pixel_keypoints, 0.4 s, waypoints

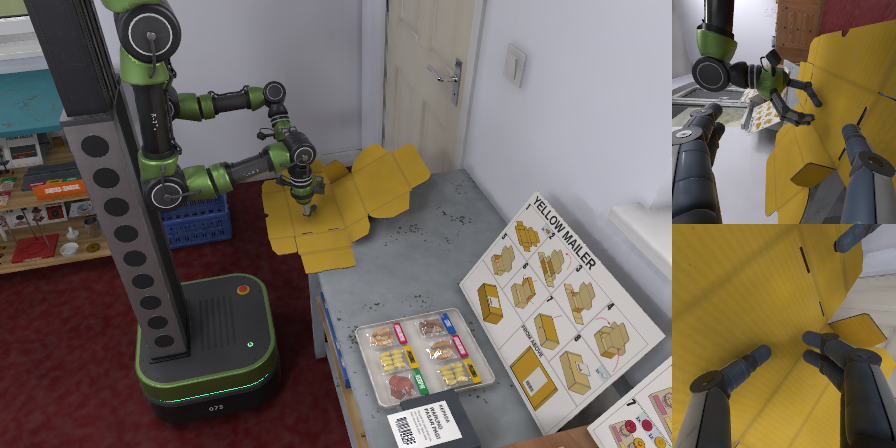R -60 -71 1589, 23 23 95, 23 -96 18, 33, tips 0 -22 143, 12 28 147, -12 28 147. L -127 -205 1625, 31 68 -66, -1 70 72, 126, tips 0 75 145, 12 -74 146, -12 -74 146. Base. Camera 977, -3 -77 -63

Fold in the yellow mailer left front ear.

R471450506476490503478445511t500461502i500500500m500500500 L411388496423449492418391495t500500500i500500500m500500500 B500500500
